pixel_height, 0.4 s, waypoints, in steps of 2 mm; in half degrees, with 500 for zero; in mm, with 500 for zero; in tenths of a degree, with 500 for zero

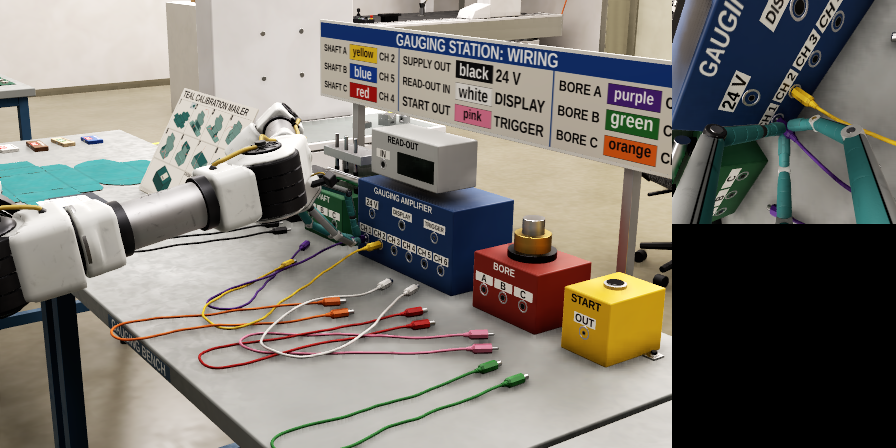R 33 547 1774, 63 66 42, -55 75 -36, 6, tips 0 -4 197, 10 6 198, -10 6 199. Base. Camera 1447, 0 28 96, 100 1 0

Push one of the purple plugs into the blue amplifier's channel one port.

R362233451500500500526t500506498i459488479m541487478
